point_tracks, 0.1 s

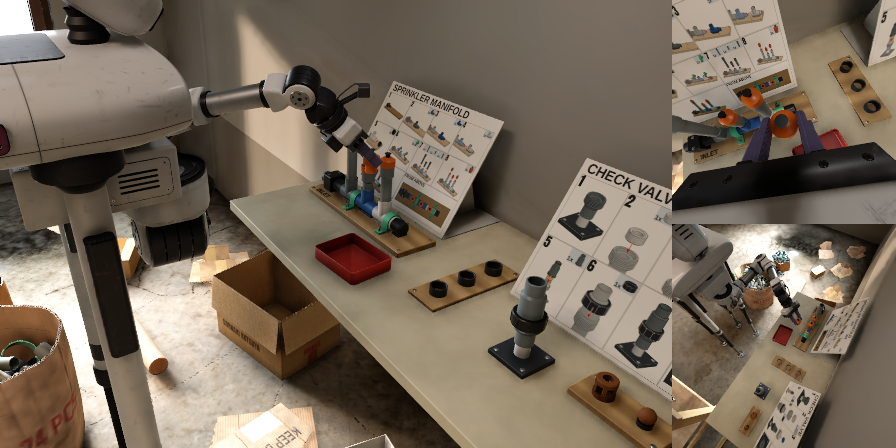R 75 -142 1227, 62 54 57, 38 43 -82, 34. Base. Camera 664, 1 -88 -47
0: (335.0, 120.9, 1.159)
1: (364.7, 152.5, 1.249)
2: (375.6, 161.0, 1.205)
base: (0.000, 0.000, 0.000)

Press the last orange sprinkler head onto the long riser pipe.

0: (330.5, 107.0, 1.196)
1: (362.2, 140.6, 1.275)
2: (366.3, 143.5, 1.258)
